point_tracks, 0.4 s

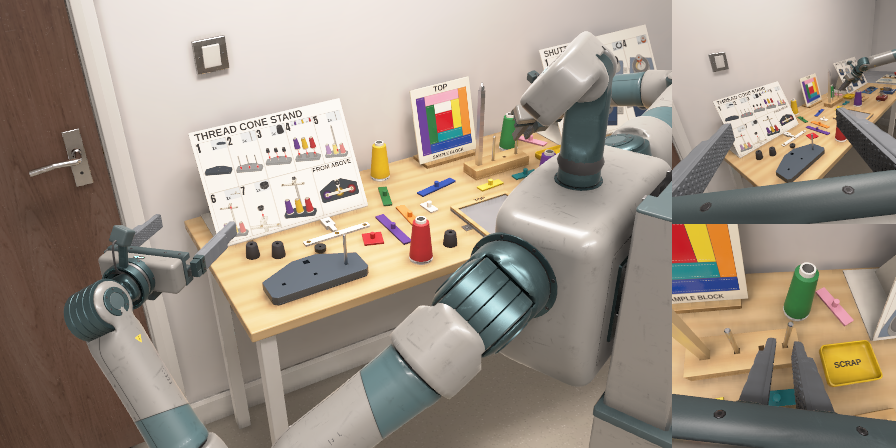R 525 -253 2080, -8 28 96, 98 -14 12, 21. L -237 5 1210, 32 -43 84, 94 9 -32, 128. Base. Camera 1019, -6 -85 -52
0: (534.6, 115.8, 1.965)
1: (513.6, 134.6, 2.077)
2: (527.2, 132.8, 2.082)
10: (152.4, 260.8, 1.109)
11: (231.7, 230.2, 1.186)
12: (152.5, 222.3, 1.234)
base: (0.000, 0.000, 0.000)

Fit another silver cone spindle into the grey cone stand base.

0: (536.6, 115.6, 1.972)
1: (515.7, 134.1, 2.084)
2: (529.4, 132.4, 2.089)
10: (152.4, 260.9, 1.109)
11: (231.7, 230.3, 1.186)
12: (152.5, 222.3, 1.234)
base: (0.000, 0.000, 0.001)
